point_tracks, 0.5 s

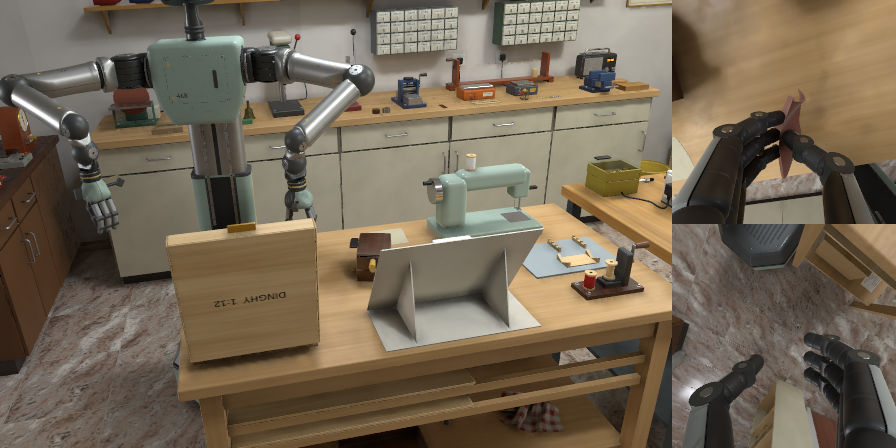R -728 0 1802, 5 91 41, 74 25 -63, 45, tips 0 -32 145, 23 31 147, 0 30 147, -23 30 146. L -110 21 1894, 8 91 41, -99 2 16, 1, tips 0 7 143, 23 -8 145, 0 -12 147, -23 -8 146. Base. Camera 1675, -4 -91 -41
0: (92.5, 186.9, 1.753)
1: (95.9, 220.6, 1.823)
2: (105.9, 225.7, 1.782)
3: (0.000, -0.032, 0.145)
4: (0.023, 0.031, 0.147)
5: (0.000, 0.030, 0.147)
6: (-0.023, 0.030, 0.146)
10: (297.3, 195.2, 1.845)
11: (298.2, 229.4, 1.896)
12: (304.4, 229.3, 1.892)
13: (0.000, 0.007, 0.143)
14: (0.023, -0.008, 0.145)
15: (0.000, -0.012, 0.147)
16: (-0.023, -0.008, 0.146)
base: (0.000, 0.000, 0.000)

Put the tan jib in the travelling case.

0: (92.4, 186.8, 1.753)
1: (95.9, 220.5, 1.823)
2: (105.8, 225.6, 1.782)
10: (287.4, 185.0, 1.771)
11: (288.5, 222.7, 1.806)
12: (294.8, 222.3, 1.804)
13: (0.000, 0.005, 0.142)
15: (0.000, -0.007, 0.145)
